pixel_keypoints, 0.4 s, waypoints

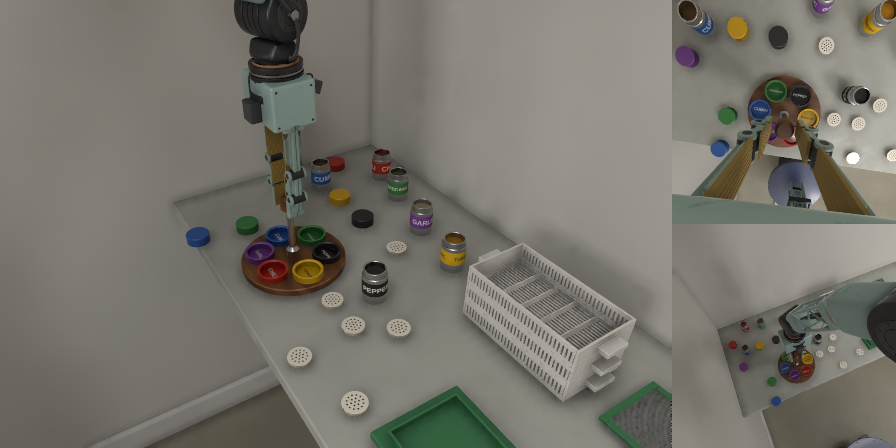R -91 -49 1024, 3 82 57, 52 47 -71, 45. Camera 694, -3 -82 -57

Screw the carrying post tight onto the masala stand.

R446373500449457485453463516
